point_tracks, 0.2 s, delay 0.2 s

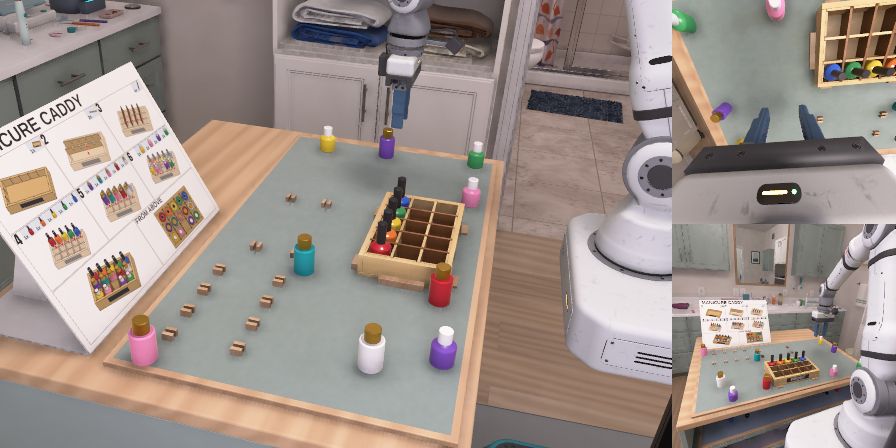R 119 -199 1229, -4 87 49, -26 46 -85, 42. Base. Camera 601, 4 -87 -50
0: (404.9, 51.5, 1.171)
1: (401.7, 110.6, 1.256)
2: (395.9, 121.5, 1.203)
base: (0.000, 0.000, 0.000)

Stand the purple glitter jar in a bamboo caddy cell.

0: (398.0, 52.5, 1.269)
1: (395.6, 107.1, 1.354)
2: (390.0, 117.2, 1.302)
